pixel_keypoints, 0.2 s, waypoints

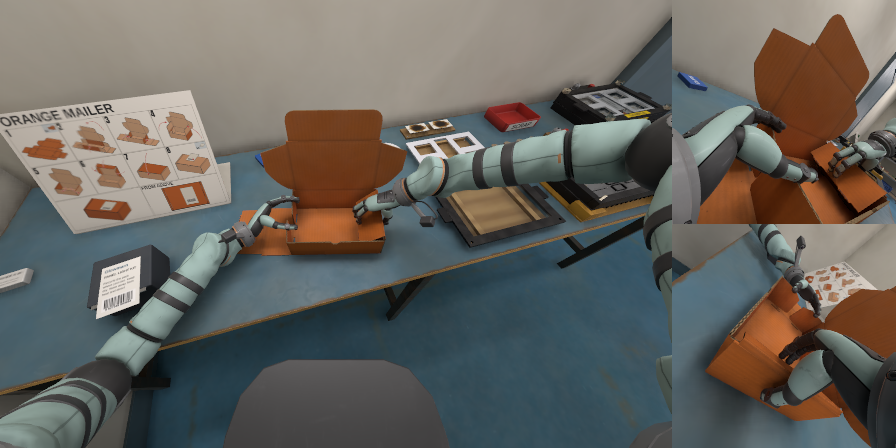R 93 -6 616, -8 54 84, -98 -17 2, 48, tips 13 9 104, 18 69 105, 3 71 105. L -106 -24 594, 99 3 10, 2 88 -48, 70, tips 20 0 105, 18 -82 105, 9 -83 105. Base. Head 0 46. Camera 554, 0 -56 -83

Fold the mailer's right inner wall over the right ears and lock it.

R542453513544498509524495513t501510499i500495500m500495500 L410485511456512507459463514t493502499i500500500m495501500 B500500500
